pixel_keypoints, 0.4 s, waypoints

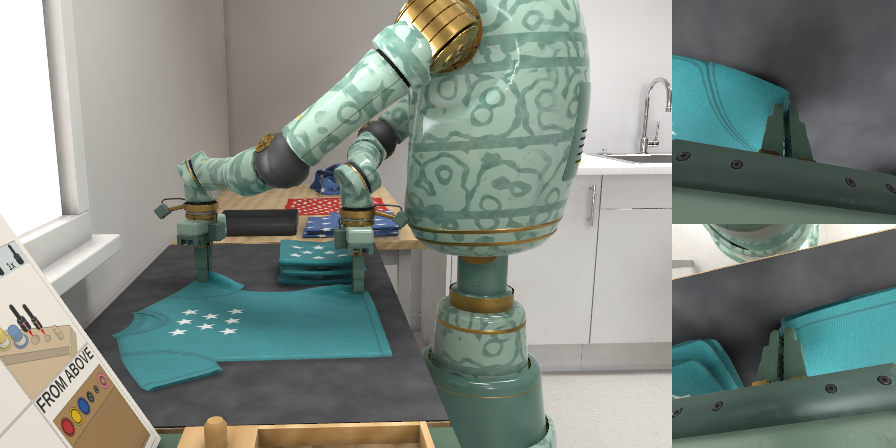R 43 119 1211, 1 98 19, 7 19 -98, 3. L -270 105 1283, 1 98 19, 37 -18 91, 4. Base. Camera 1180, -1 -98 -20

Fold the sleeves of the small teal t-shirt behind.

R515474493514564491516567495 L363466491368552489363554493 B500500500
